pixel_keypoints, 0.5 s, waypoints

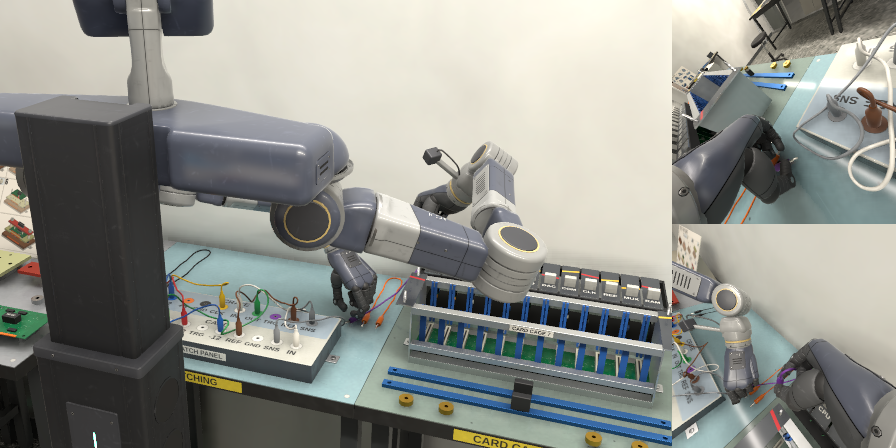R 148 27 1458, -48 85 20, -20 -33 92, 0, tips 15 38 124, 17 57 125, 7 45 63, -10 43 56, -22 42 51. L 28 188 1514, -1 92 39, -64 -30 70, 6, tips 17 -32 106, 18 -63 108, 7 -44 75, -10 -40 66, -21 -39 59. Base. Camera 787, 1 -92 -39

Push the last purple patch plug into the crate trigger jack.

R604442500574522500571516500t503526488i504473486m500499500r500500500l501499501 L512573505506644507515654503t500501500i500500500m500500500r500499499l500500500 B500500500
